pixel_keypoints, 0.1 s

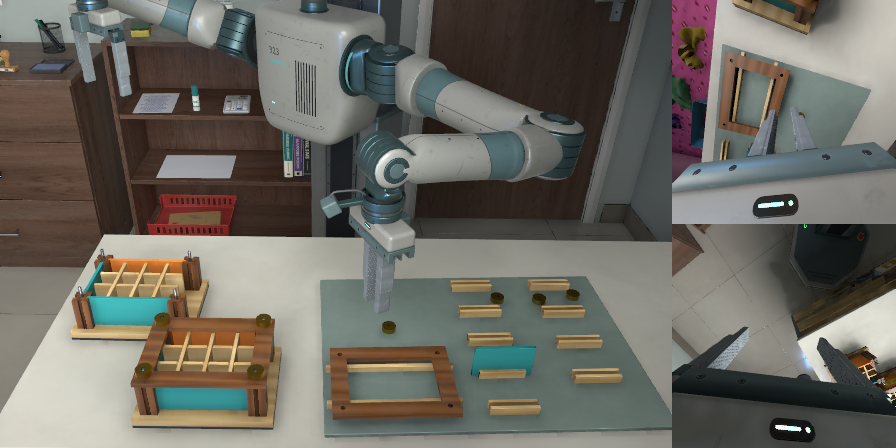R -515 -317 1437, -1 85 53, 77 34 -54, 128. L 68 126 1074, -2 85 52, -44 -48 76, 26. Base. Camera 801, 1 -85 -52

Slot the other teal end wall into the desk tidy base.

R262208500253278500291300500 L583531489572608491583633489 B500500500
